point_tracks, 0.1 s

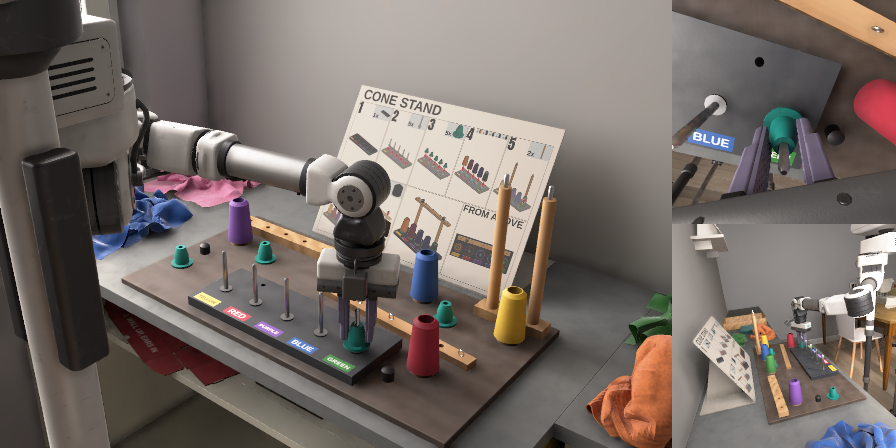R 31 156 1125, -1 90 43, 99 8 -15, 25. Base. Camera 687, 1 -90 -43
0: (358.0, 256.9, 1.074)
1: (340.9, 328.5, 1.128)
2: (371.4, 331.6, 1.122)
base: (0.000, 0.000, 0.000)

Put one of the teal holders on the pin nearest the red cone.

0: (357.5, 261.8, 1.077)
1: (342.3, 333.1, 1.131)
2: (369.3, 335.9, 1.125)
